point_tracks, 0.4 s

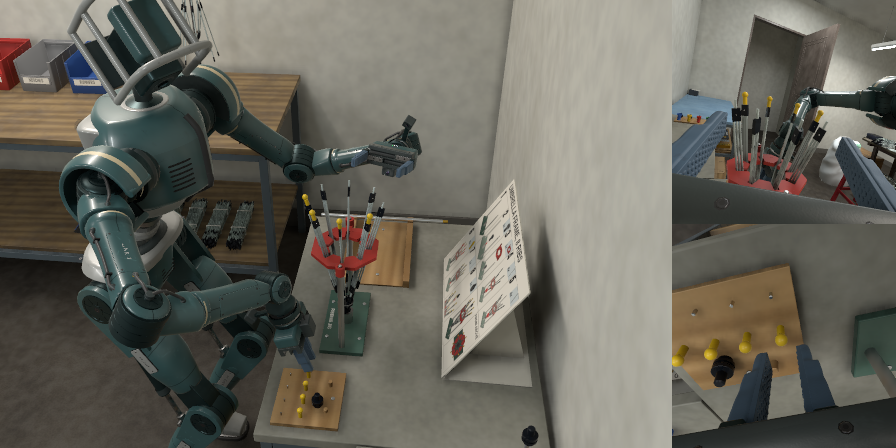R -59 292 1474, 32 80 51, 12 -57 81, 24. L 94 -131 1574, -42 33 -84, -90 -25 36, 100. Base. Camera 1149, -2 -82 -58
0: (287.1, 318.7, 1.413)
1: (305.7, 367.2, 1.456)
2: (308.8, 352.1, 1.492)
10: (394.9, 153.1, 1.676)
11: (352.5, 160.1, 1.596)
12: (401.0, 171.6, 1.553)
base: (0.000, 0.000, 0.000)

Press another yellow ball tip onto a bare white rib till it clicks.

0: (287.1, 327.7, 1.429)
1: (305.5, 375.3, 1.472)
2: (308.6, 360.2, 1.508)
